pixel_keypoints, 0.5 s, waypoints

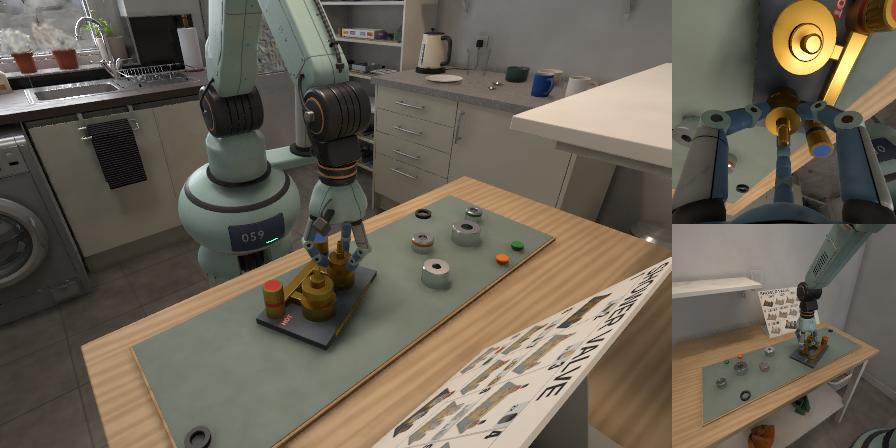R 6 58 666, 2 86 52, -71 -35 62, 36, tips 0 -27 146, 21 13 145, -23 13 146. Base. Camera 469, -2 -86 -51

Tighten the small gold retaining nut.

R501455500516559494489537505t500495500i505503500m495503500 B500500500
